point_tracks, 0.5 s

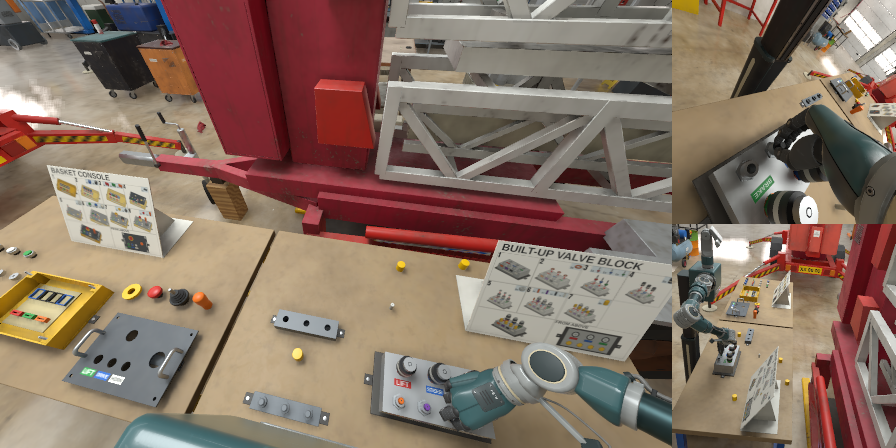R 258 404 479, -5 68 73, -94 21 -26, 2, tips 15 39 124, 24 56 126, 6 56 125, -10 43 56, -22 42 51. Base. Camera 733, 0 -66 -75
0: (486.4, 407.9, 0.391)
1: (459.7, 409.5, 0.482)
2: (451.3, 414.0, 0.476)
3: (0.015, 0.039, 0.124)
4: (0.024, 0.056, 0.126)
5: (0.006, 0.056, 0.125)
6: (-0.010, 0.043, 0.056)
7: (-0.022, 0.042, 0.051)
base: (0.000, 0.000, 0.000)

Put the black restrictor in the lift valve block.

0: (487.4, 407.8, 0.389)
1: (461.7, 408.8, 0.481)
2: (450.8, 414.6, 0.474)
3: (0.015, 0.035, 0.125)
4: (0.023, 0.059, 0.126)
5: (0.006, 0.060, 0.125)
6: (-0.011, 0.043, 0.056)
